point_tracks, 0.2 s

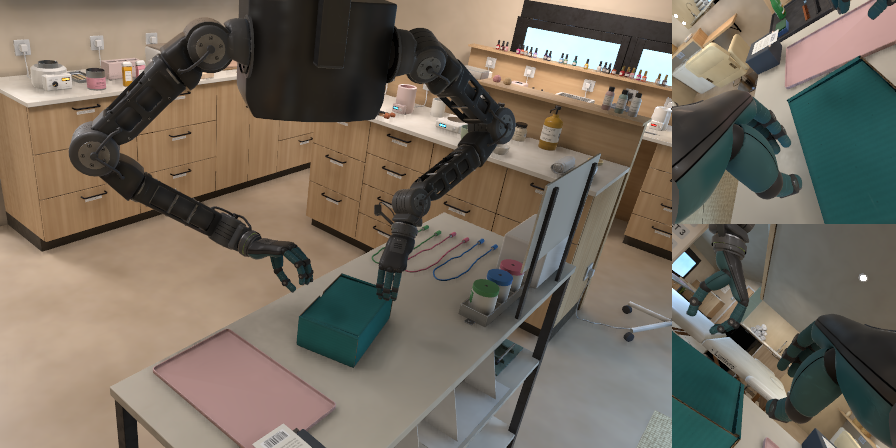R -86 136 1359, 49 87 -5, 73 -44 -52, 38, tips 15 21 125, 21 73 125, 4 74 126, -12 73 121. L 123 161 1426, -7 89 46, 32 -41 85, 35, tips 15 -22 125, 21 -72 126, 4 -72 125, -12 -73 121. Base. Camera 1770, 11 -89 -45
0: (273.5, 236.7, 1.365)
1: (289.9, 285.8, 1.374)
2: (307.0, 276.2, 1.344)
3: (0.015, 0.021, 0.125)
4: (0.021, 0.073, 0.125)
5: (0.004, 0.074, 0.126)
6: (-0.012, 0.073, 0.121)
10: (390.6, 245.9, 1.372)
11: (387.6, 282.5, 1.450)
12: (382.1, 293.9, 1.403)
13: (0.015, -0.022, 0.125)
14: (0.021, -0.072, 0.126)
15: (0.004, -0.072, 0.125)
16: (-0.012, -0.073, 0.121)
base: (0.000, 0.000, 0.000)

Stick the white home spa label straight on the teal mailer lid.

0: (282.8, 242.0, 1.317)
1: (294.4, 294.2, 1.326)
2: (312.8, 286.8, 1.299)
3: (0.015, 0.022, 0.125)
4: (0.021, 0.072, 0.125)
5: (0.004, 0.072, 0.126)
10: (403.4, 241.7, 1.388)
11: (401.1, 277.6, 1.468)
12: (395.9, 289.2, 1.420)
13: (0.015, -0.021, 0.125)
16: (-0.012, -0.072, 0.121)
